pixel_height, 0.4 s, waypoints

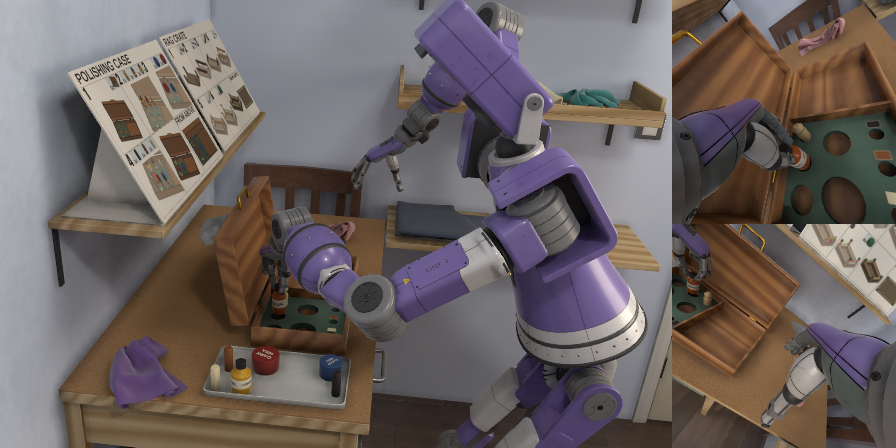R 144 594 1657, 0 100 0, -100 0 5, 96, tips 15 -12 123, 21 106 124, 4 106 125, -13 107 122. L -90 725 1319, 0 100 0, 41 0 -91, 13, tips 15 -33 125, 23 -60 125, 6 -62 126, -11 -43 56. Base. Camera 826, 2 39 92, 100 -5 0

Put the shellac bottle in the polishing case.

L279286096501499500488t501488497i499505499m500508497r500500500 B500500500
